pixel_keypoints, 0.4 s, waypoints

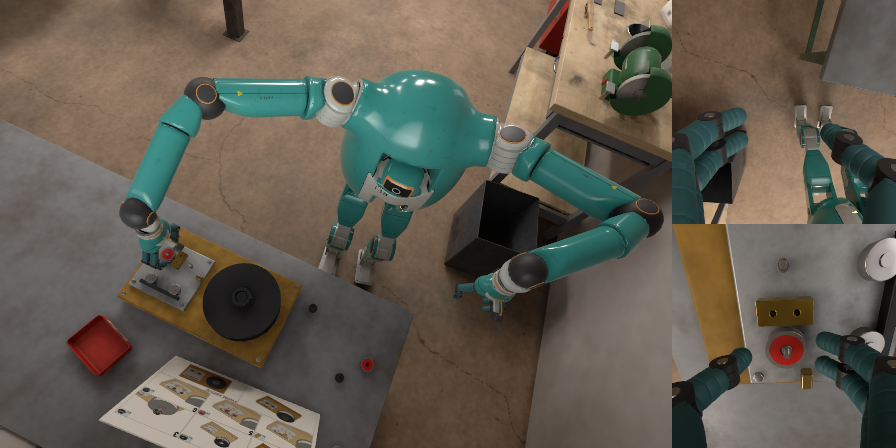R -469 76 1016, -14 43 89, -39 81 -45, 53, tips 0 -36 145, 12 35 147, -12 34 147. L 356 198 957, -15 44 89, -96 -29 -2, 62, tips 0 40 146, 12 -39 146, -12 -39 147. Base. Camera 1103, 14 -43 -89

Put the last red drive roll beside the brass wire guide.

R372502467388512473372549468t500499500i500501500m500501500 L659592500619604500650619500t500500500i500500500m500499500
